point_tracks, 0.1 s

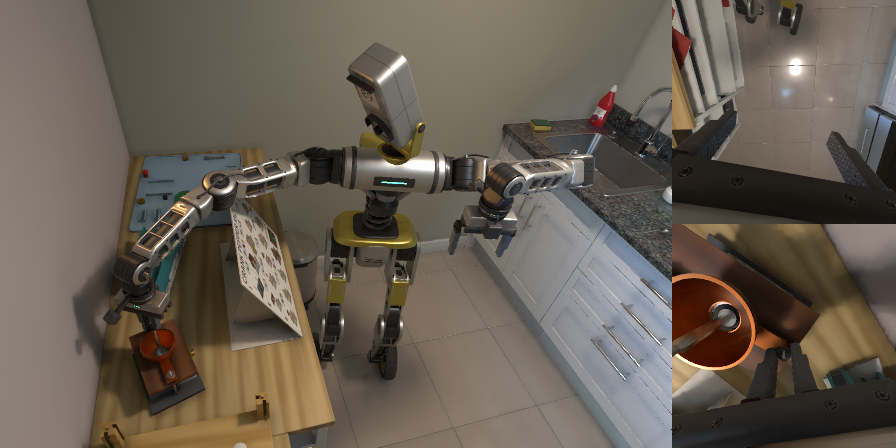R -463 255 1069, -9 75 65, -98 -20 9, 18. L 342 64 1043, -8 75 65, 100 5 7, 110. Base. Camera 1047, 8 -75 -66
0: (140.6, 293.8, 0.990)
1: (157.7, 326.1, 1.067)
2: (143.7, 322.8, 1.071)
10: (490.6, 211.4, 0.964)
11: (500.5, 250.3, 1.047)
12: (448.8, 247.8, 1.038)
base: (0.000, 0.000, 0.000)

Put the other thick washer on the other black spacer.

0: (140.6, 293.8, 0.990)
1: (159.7, 326.6, 1.066)
2: (141.7, 322.2, 1.071)
